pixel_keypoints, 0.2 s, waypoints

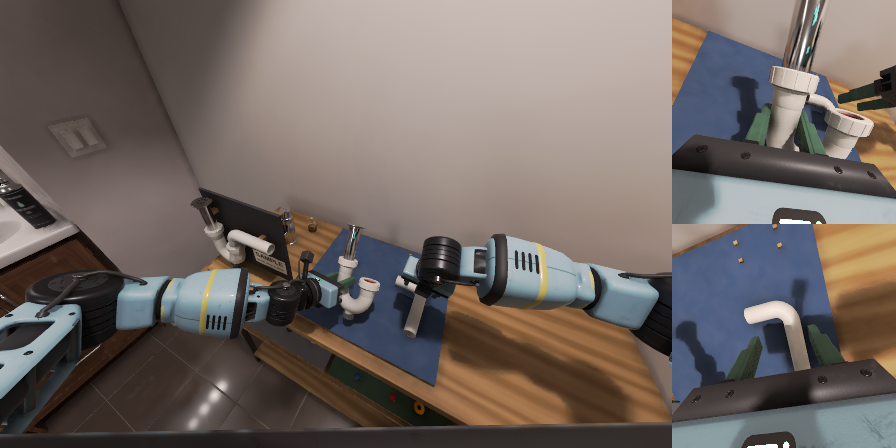R 231 173 610, 15 50 85, 86 36 -36, 65. L 25 152 629, 67 -7 74, 74 20 -64, 35. Base. Camera 1447, 0 -77 -64

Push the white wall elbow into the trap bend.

R593590504570594507602614504 L476599500514586502503579494 B500500500
